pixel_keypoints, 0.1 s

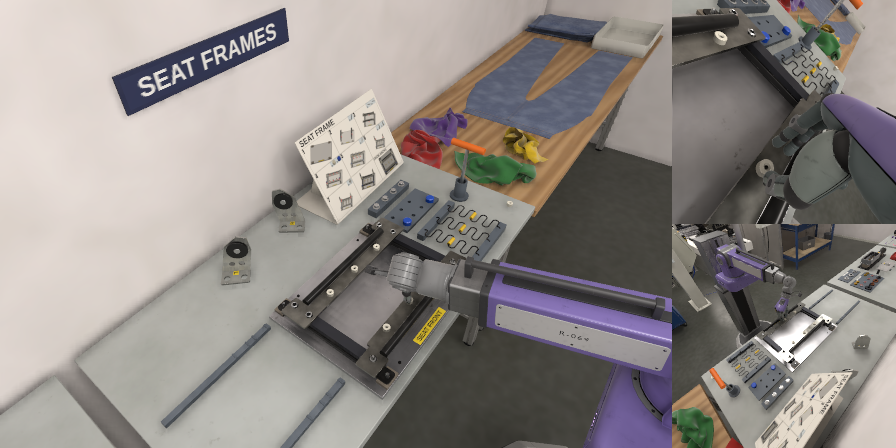R 193 174 1137, 4 73 68, 49 -61 63, 27, tips 15 26 122, 24 68 123, 6 68 123, -8 30 73, -18 31 65. Base. Camera 999, -4 -73 -68

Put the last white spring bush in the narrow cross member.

R587532506579593504587570508t500497500i500502500m500503500r500501503l500501503 B500500500
